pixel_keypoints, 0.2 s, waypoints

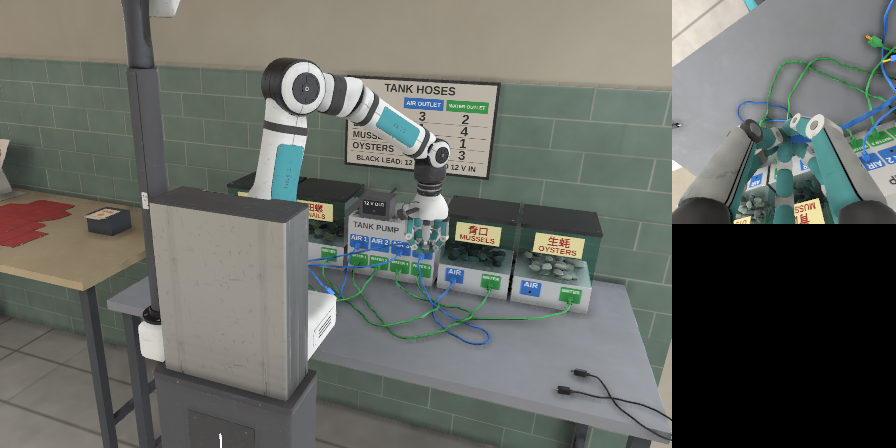R 230 62 1346, 1 93 37, 21 -36 91, 2, tips 0 -6 142, 14 -8 146, 6 14 146, -3 5 142, -11 -3 144. Base. Camera 751, 2 -94 -34

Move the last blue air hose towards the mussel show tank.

R614466485611534488611531483t500506496i484519486m497476486r506486490l517505488
